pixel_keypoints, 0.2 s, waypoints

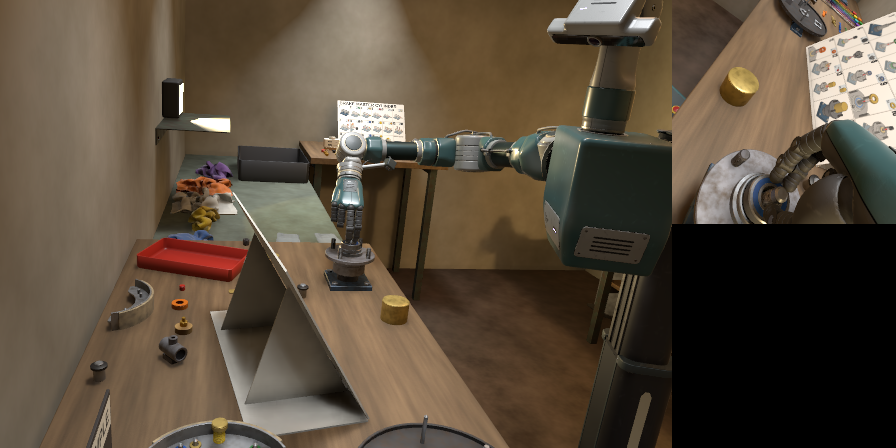R 38 28 1383, -8 96 28, 1 28 -96, 18, tips 15 31 124, 23 64 125, 6 64 125, -10 40 65, -21 39 59. Base. Camera 555, 8 -95 -29

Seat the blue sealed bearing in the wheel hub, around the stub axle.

R519447501514515504515523499t500498501i500501501m500501501r500500501l500500500 B500500500
